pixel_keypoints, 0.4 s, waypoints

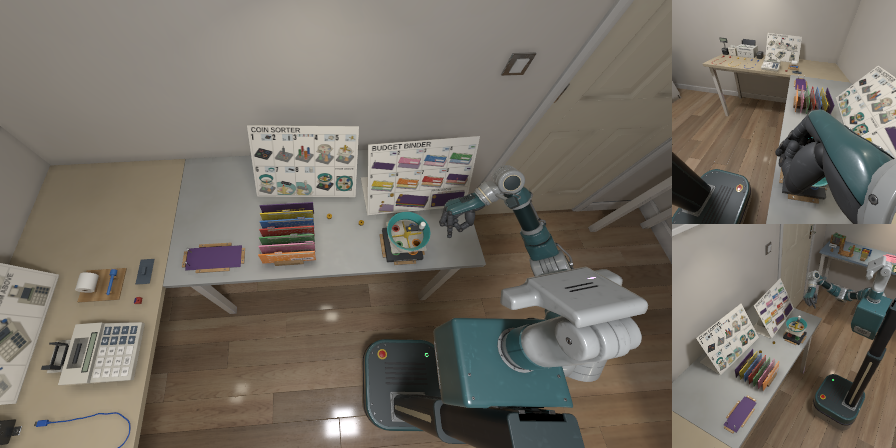R 353 31 972, -15 85 51, -99 -15 -4, 0, tips 21 44 80, 17 48 125, 6 44 74, -10 40 66, -22 38 59. Base. Camera 1151, 1 -45 -89

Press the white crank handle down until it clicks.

R633477485626533470620533472t500499500i500501500m500500500r500500500l500500500 B500500500
